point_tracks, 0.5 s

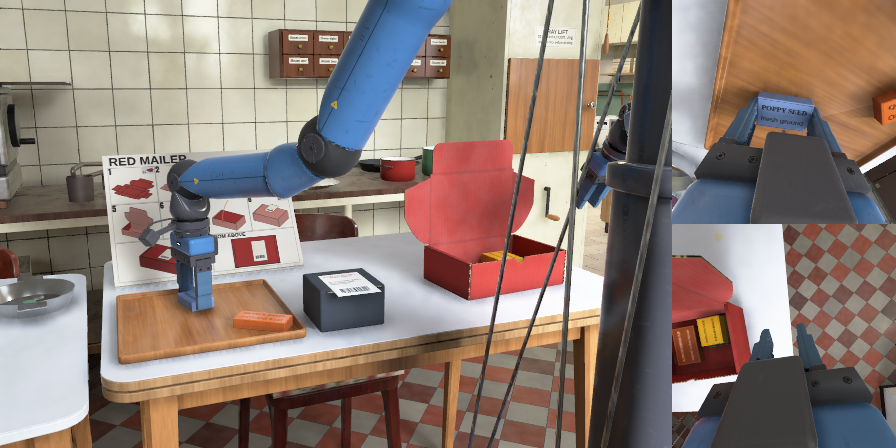R 564 -52 1354, -21 73 65, 91 -9 40, 36. L -267 138 1140, 0 98 21, 60 17 -79, 69. Base. Camera 1165, 0 -98 -22
0: (612.8, 157.1, 1.276)
1: (576.2, 200.7, 1.343)
2: (594.6, 198.8, 1.366)
10: (190.5, 234.3, 1.115)
11: (203.9, 302.4, 1.105)
12: (184.5, 289.9, 1.175)
base: (0.000, 0.000, 0.000)

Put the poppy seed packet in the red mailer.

0: (612.9, 157.1, 1.276)
1: (576.3, 200.7, 1.343)
2: (594.7, 198.8, 1.366)
10: (227.8, 191.5, 1.108)
11: (244.9, 257.9, 1.110)
12: (217.0, 250.9, 1.159)
